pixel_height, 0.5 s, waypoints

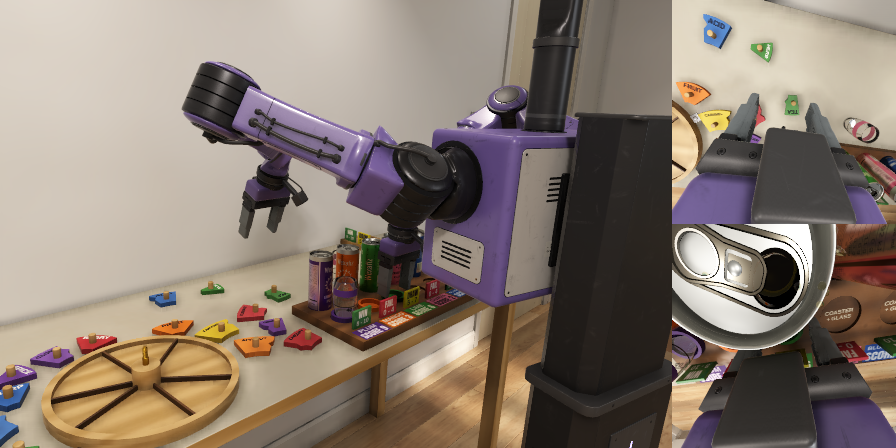R 153 419 1062, -6 100 6, 73 0 69, 67. L -169 290 1075, -26 93 27, 72 0 70, 68. Base. Camera 466, 1 25 97, 100 -4 0

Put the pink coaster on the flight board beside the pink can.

R405241151 L258227176
